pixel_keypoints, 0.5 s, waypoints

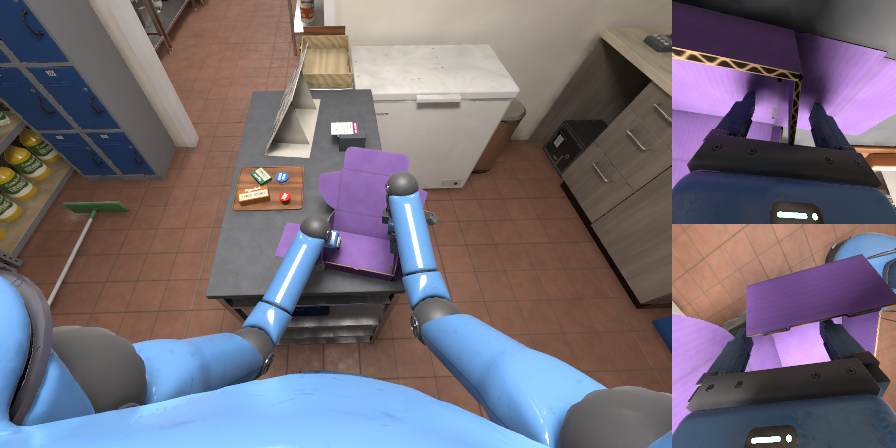R 190 38 867, 13 58 80, -27 80 -54, 94. L -35 63 939, 8 23 97, -98 -18 12, 76. Base. Camera 837, 0 -55 -83

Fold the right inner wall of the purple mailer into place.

R560491485561508483556550481 L484522509476527507501533509 B500500500
